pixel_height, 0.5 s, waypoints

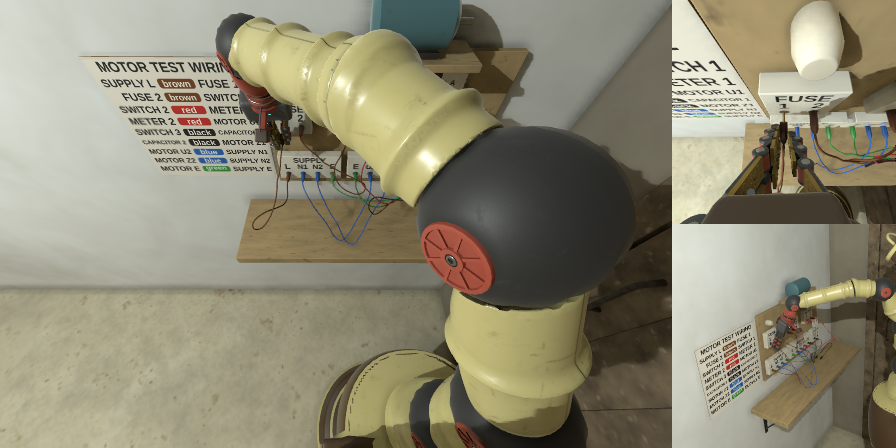R -134 413 564, -1 89 45, 100 0 3, 11. Base. Camera 742, 0 81 59, 100 0 0

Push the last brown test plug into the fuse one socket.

R280132342500500500489 B500500500
